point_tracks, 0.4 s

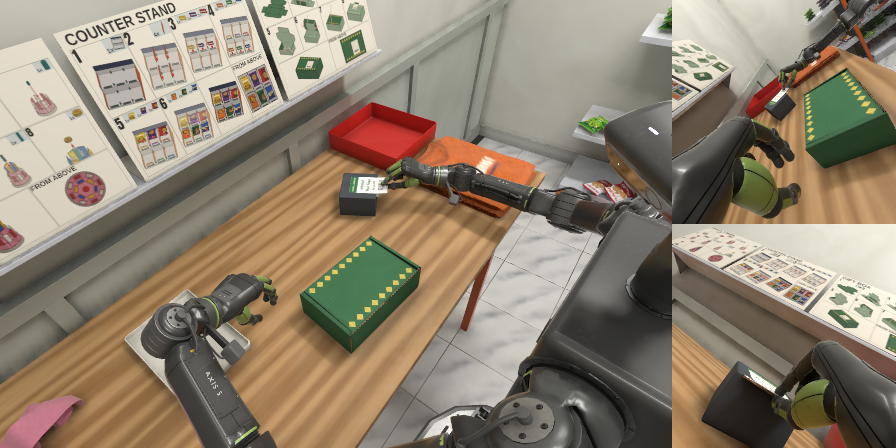R 152 -119 1165, -78 35 51, -60 -62 -50, 0, tips 15 40 124, 16 54 126, 6 43 72, -10 40 64, -21 39 58. L -147 171 786, 23 46 86, -47 83 -32, 26, tips 15 -26 124, 24 -67 126, 6 -67 125, -10 -41 65, -22 -39 59. Base. Camera 816, -6 -72 -70
0: (421.4, 166.3, 1.104)
1: (387.3, 185.6, 1.170)
2: (383.7, 181.1, 1.160)
3: (0.015, 0.040, 0.124)
4: (0.016, 0.054, 0.126)
5: (0.006, 0.043, 0.072)
6: (-0.010, 0.040, 0.064)
7: (-0.021, 0.039, 0.058)
10: (235.5, 288.7, 0.683)
11: (256.4, 317.4, 0.779)
12: (268.2, 297.2, 0.793)
13: (0.015, -0.026, 0.124)
14: (0.024, -0.067, 0.126)
15: (0.006, -0.067, 0.125)
16: (-0.010, -0.041, 0.065)
17: (-0.022, -0.039, 0.059)
base: (0.000, 0.000, 0.000)

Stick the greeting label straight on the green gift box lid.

0: (421.3, 167.0, 1.105)
1: (387.4, 186.2, 1.172)
2: (383.8, 181.8, 1.162)
3: (0.016, 0.055, 0.118)
4: (0.019, 0.036, 0.118)
5: (0.006, 0.043, 0.067)
6: (-0.010, 0.040, 0.059)
7: (-0.021, 0.040, 0.055)
10: (235.6, 288.6, 0.683)
11: (256.5, 317.3, 0.779)
12: (268.3, 297.2, 0.793)
16: (-0.010, -0.041, 0.066)
17: (-0.021, -0.039, 0.058)
